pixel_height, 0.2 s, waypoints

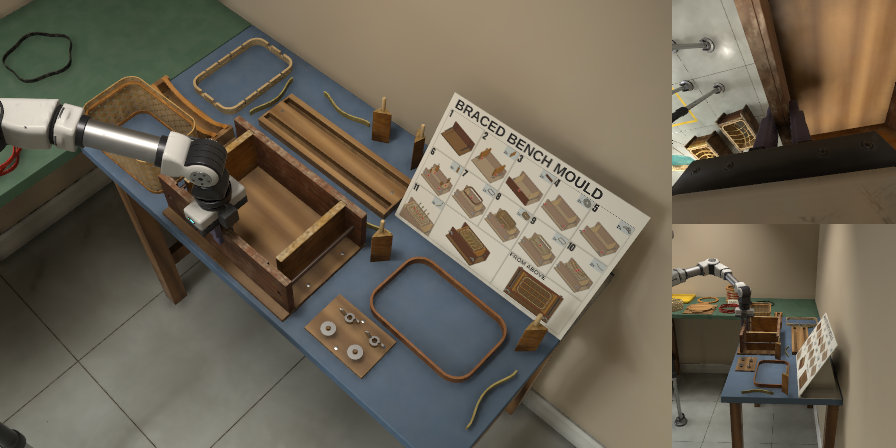R -227 1167 733, 0 100 0, 69 0 73, 16. Base. Camera 1264, 0 84 54, 100 1 0

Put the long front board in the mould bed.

R224231098500500500484 B500500500
